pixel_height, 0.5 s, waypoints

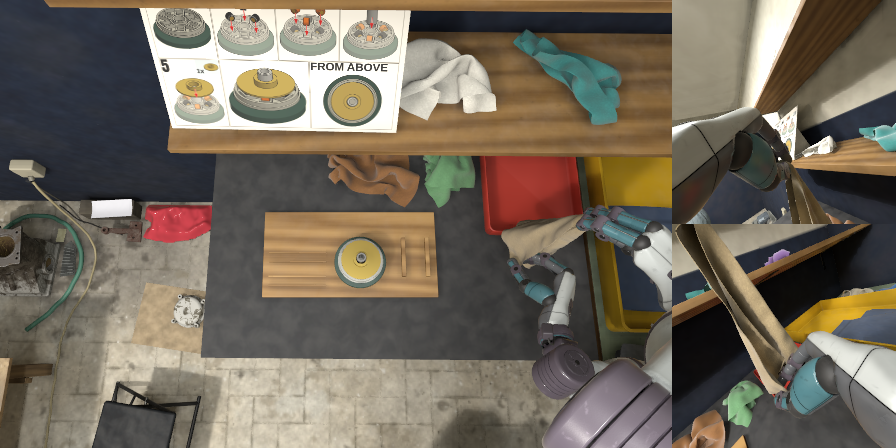R 408 1034 190, -48 54 69, 83 1 56, 7, tips 22 44 153, 30 71 155, 6 71 155. L 429 765 205, -53 61 59, 56 77 -29, 0, tips 21 -53 151, 30 -69 154, 6 -67 152. Base. Camera 1209, 0 97 26, 100 0 0

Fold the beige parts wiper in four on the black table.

R520259175500500500493t499508500i500489499m500490500 Lt502488495i499510496m500502499 B500500500
